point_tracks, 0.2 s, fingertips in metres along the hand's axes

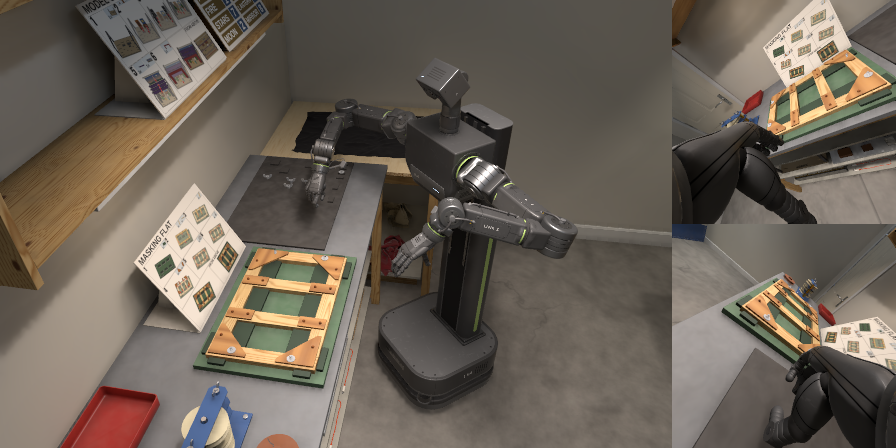R -61 -73 1990, 3 80 60, -36 57 -74, 21, tips 13 16 91, 13 63 92, 5 37 62, -8 34 56, -18 33 50. L 213 119 1525, 3 80 60, 97 -16 16, 81, tips 13 10 103, 18 -89 104, 3 -90 105, -11 -90 102, -24 -88 86. Base. Camera 1243, -3 -80 -60
0: (317.0, 175.4, 1.918)
1: (320.6, 200.1, 2.006)
2: (316.3, 206.1, 1.975)
3 thumb: (0.013, 0.016, 0.091)
4 index: (0.013, 0.063, 0.092)
5 middle: (0.005, 0.037, 0.062)
6 ring: (-0.008, 0.034, 0.056)
7 little: (-0.018, 0.033, 0.050)
10: (412.4, 231.7, 1.453)
11: (426.9, 262.1, 1.533)
12: (393.1, 268.4, 1.517)
13 thumb: (0.013, 0.010, 0.103)
14 index: (0.018, -0.089, 0.104)
15 middle: (0.003, -0.090, 0.105)
16 ring: (-0.011, -0.090, 0.102)
17 little: (-0.024, -0.088, 0.086)
base: (0.000, 0.000, 0.000)

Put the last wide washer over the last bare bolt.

0: (316.7, 164.8, 1.976)
1: (320.2, 189.3, 2.063)
2: (316.5, 195.1, 2.032)
3 thumb: (0.014, 0.016, 0.091)
7 little: (-0.017, 0.033, 0.051)
10: (412.4, 231.8, 1.453)
11: (426.9, 262.2, 1.533)
12: (393.1, 268.4, 1.517)
